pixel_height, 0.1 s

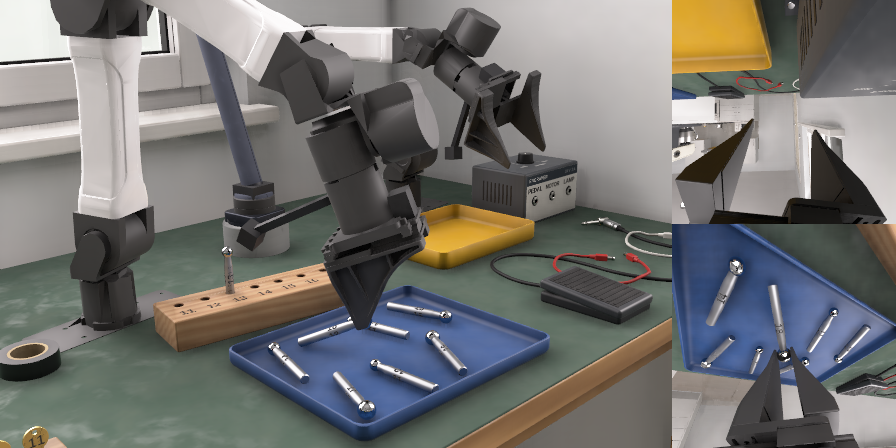R 15 311 739, 33 94 -7, 20 0 98, 17. L 281 231 1170, 56 50 -65, 81 -21 54, 75. Camera 357, -1 28 96, 100 3 0

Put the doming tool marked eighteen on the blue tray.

R366330028500500499499
